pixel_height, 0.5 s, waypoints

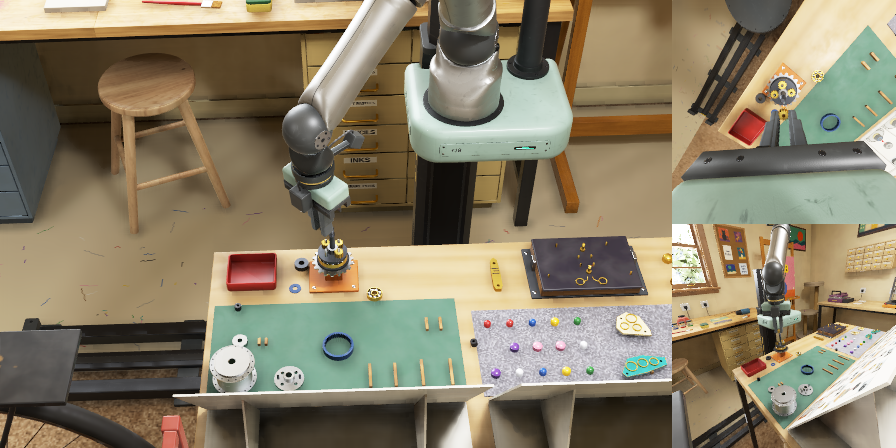R -56 1114 1098, 6 100 6, 70 0 -71, 12. Base. Camera 1266, -2 71 70, 100 3 0

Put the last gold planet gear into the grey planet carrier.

R322231135500500500496
